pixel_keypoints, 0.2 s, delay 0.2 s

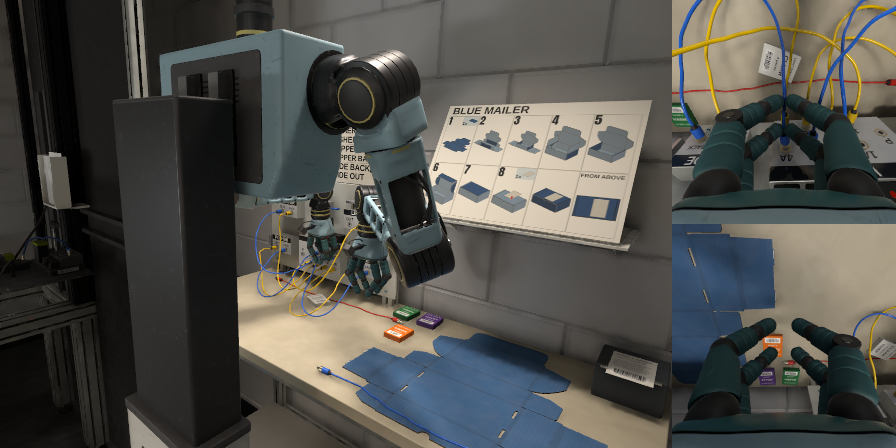R 77 158 1018, -3 98 21, -76 -16 63, 15, tips 19 -15 131, 19 16 131, -19 16 131, -19 -15 131. L -42 109 1315, 4 96 28, -72 -17 68, 1, tips 19 9 131, 19 -8 130, -19 -8 131, -19 8 130. Base. Camera 520, 2 -98 -21

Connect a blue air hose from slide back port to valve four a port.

R532524501538598499524590503i500499500m500501500r500501500 L487494506488547504490549509t500495498i500506498m500507497r500494497 B500500500
